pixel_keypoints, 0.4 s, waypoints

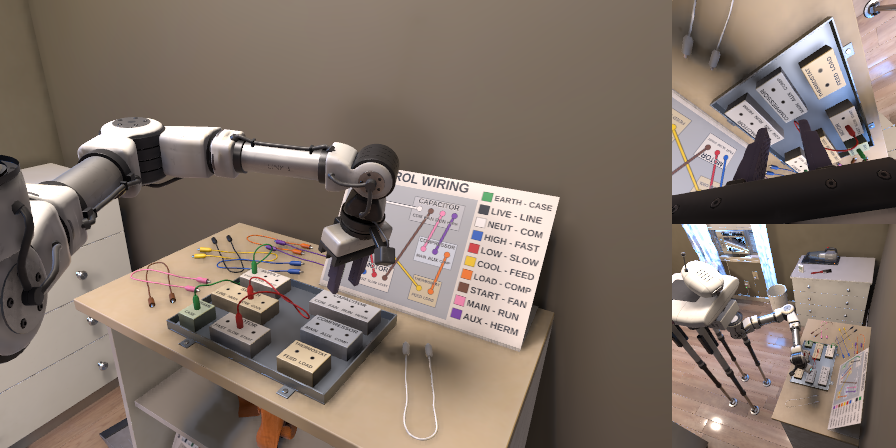R 14 100 804, -19 79 59, -80 23 -56, 36. Base. Camera 560, 1 -92 -39

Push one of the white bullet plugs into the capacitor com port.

R569578478570613508540616540 B500500500
